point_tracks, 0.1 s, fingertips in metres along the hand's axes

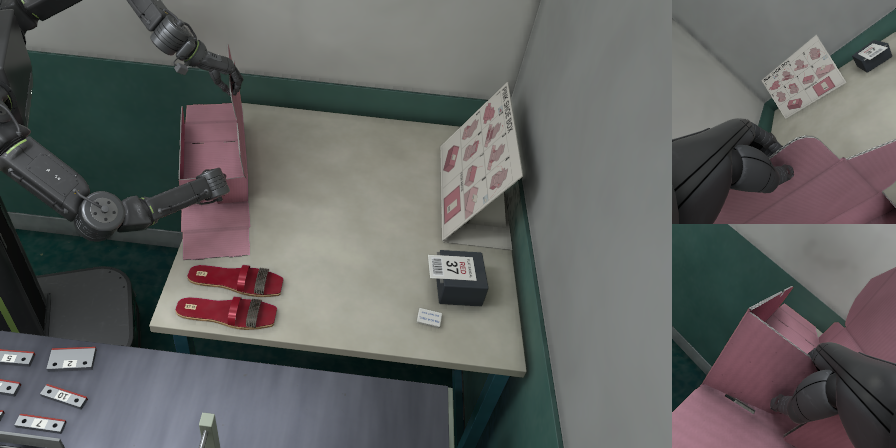R -360 -85 1760, -19 55 82, -7 -84 54, 0, tips 13 36 104, 18 44 106, 6 47 106, -11 39 102, -23 41 92. L -275 -335 1594, 9 68 73, -96 25 -11, 0, tips 14 -45 102, 17 -55 104, 4 -56 105, -11 -58 102, -24 -59 92. Base. Camera 2045, 6 -70 -71
0: (207.9, 166.2, 1.662)
1: (206.8, 195.6, 1.755)
2: (207.1, 189.8, 1.765)
3 thumb: (0.013, 0.036, 0.104)
4 index: (0.018, 0.044, 0.106)
5 middle: (0.006, 0.047, 0.106)
6 ring: (-0.011, 0.039, 0.102)
7 little: (-0.023, 0.041, 0.092)
10: (216.0, 49.5, 1.507)
11: (222.9, 92.0, 1.593)
12: (230.6, 90.3, 1.595)
13 thumb: (0.014, -0.045, 0.102)
14 index: (0.017, -0.055, 0.104)
15 middle: (0.004, -0.056, 0.105)
16 ring: (-0.011, -0.058, 0.102)
17 little: (-0.024, -0.059, 0.092)
base: (0.000, 0.000, 0.000)

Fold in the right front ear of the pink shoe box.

0: (206.0, 168.8, 1.667)
1: (206.6, 198.2, 1.760)
2: (206.9, 192.5, 1.771)
3 thumb: (0.022, 0.074, 0.077)
4 index: (0.016, 0.018, 0.091)
5 middle: (0.004, 0.029, 0.095)
10: (216.4, 50.5, 1.508)
11: (223.1, 92.8, 1.594)
12: (230.8, 91.1, 1.596)
13 thumb: (0.018, -0.064, 0.090)
14 index: (0.017, -0.048, 0.102)
15 middle: (0.004, -0.045, 0.101)
16 ring: (-0.011, -0.054, 0.101)
17 little: (-0.025, -0.056, 0.091)
